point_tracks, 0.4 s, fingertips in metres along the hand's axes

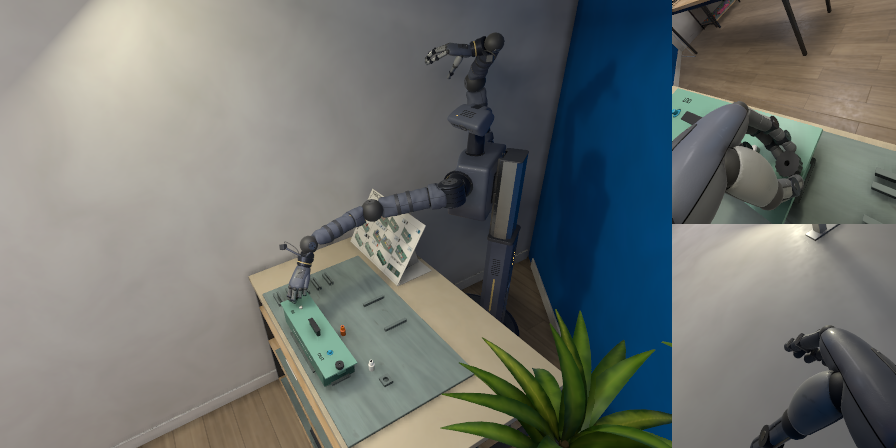R 419 -630 1652, -54 50 68, -84 -37 -40, 96, tips 15 -12 123, 21 106 124, 4 106 125, -13 107 122, -28 104 102. L -168 294 1645, -10 81 58, 25 -54 80, 24, tips 16 -25 125, 24 -64 126, 6 -64 125, -10 -40 65, -21 -39 59. Base. Camera 1219, -10 -84 -53
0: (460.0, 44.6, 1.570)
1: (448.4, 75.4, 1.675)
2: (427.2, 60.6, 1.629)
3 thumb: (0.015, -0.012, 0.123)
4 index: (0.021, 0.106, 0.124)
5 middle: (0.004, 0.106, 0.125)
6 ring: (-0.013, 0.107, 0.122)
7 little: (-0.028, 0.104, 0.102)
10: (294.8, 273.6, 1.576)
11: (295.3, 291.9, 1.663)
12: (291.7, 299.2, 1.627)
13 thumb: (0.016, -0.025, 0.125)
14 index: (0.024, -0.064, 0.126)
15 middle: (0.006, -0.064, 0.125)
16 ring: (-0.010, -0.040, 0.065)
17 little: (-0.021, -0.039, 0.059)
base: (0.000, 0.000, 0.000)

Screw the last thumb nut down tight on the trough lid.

0: (459.9, 44.6, 1.570)
1: (448.3, 75.4, 1.675)
2: (427.2, 60.6, 1.629)
10: (289.3, 272.9, 1.578)
11: (296.3, 293.8, 1.651)
12: (290.5, 296.9, 1.639)
13 thumb: (0.017, -0.048, 0.118)
14 index: (0.022, -0.052, 0.122)
15 middle: (0.006, -0.053, 0.121)
16 ring: (-0.010, -0.040, 0.061)
17 little: (-0.020, -0.040, 0.055)
